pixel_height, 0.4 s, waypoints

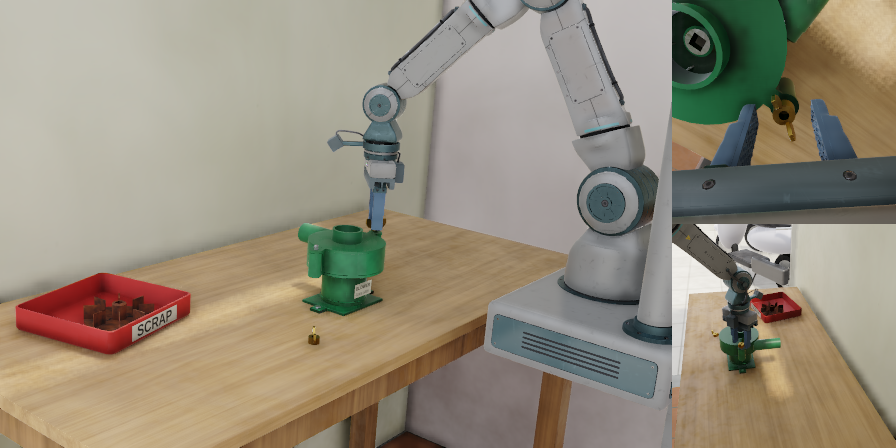R 102 430 1635, 0 100 0, -6 0 100, 44. Base. Camera 574, 2 26 97, 100 -6 0

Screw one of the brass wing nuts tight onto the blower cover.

R374217148500500500499 B500500500
